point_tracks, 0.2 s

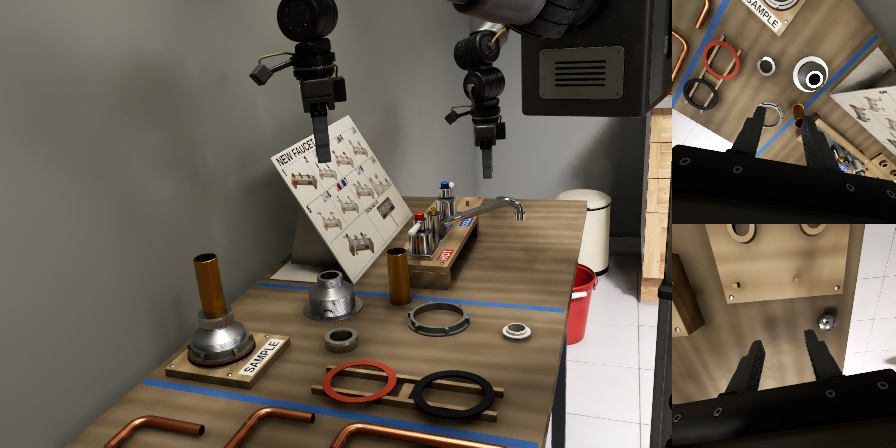R 370 -131 1602, 12 94 32, 25 -34 91, 48. L -21 -116 1051, 10 94 33, -8 -32 94, 42. Base. Camera 553, -10 -94 -33
0: (484.7, 120.5, 1.564)
1: (486.4, 173.0, 1.571)
2: (487.6, 165.6, 1.633)
10: (313.5, 74.4, 1.012)
11: (320.9, 146.3, 1.081)
12: (323.1, 154.8, 1.022)
base: (0.000, 0.000, 0.000)

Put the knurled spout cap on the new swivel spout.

0: (495.4, 123.9, 1.611)
1: (496.5, 174.9, 1.619)
2: (496.6, 167.5, 1.681)
10: (313.5, 74.6, 1.011)
11: (320.9, 146.6, 1.080)
12: (323.1, 155.0, 1.021)
